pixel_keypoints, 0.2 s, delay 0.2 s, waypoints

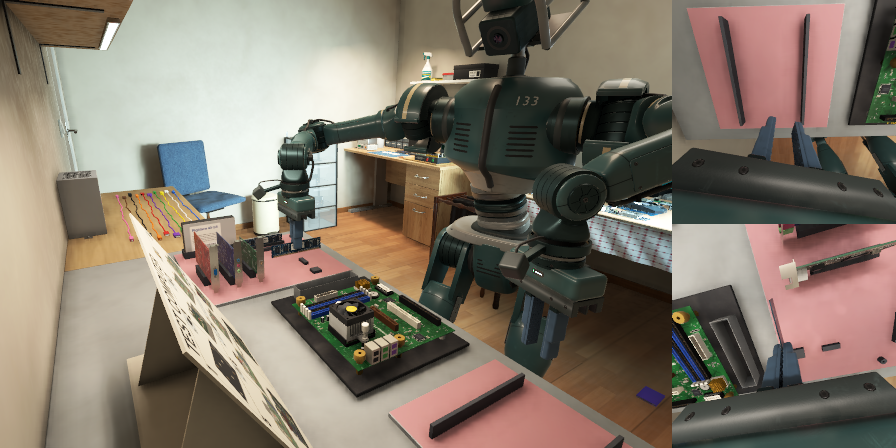R -96 46 948, 0 95 31, -52 -26 81, 1. L 277 160 527, 0 95 31, -29 -29 91, 24. Base. Camera 443, 1 -95 -31

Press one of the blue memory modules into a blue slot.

R477470402480550409477547403 L715552500690662496712686504 B500500500
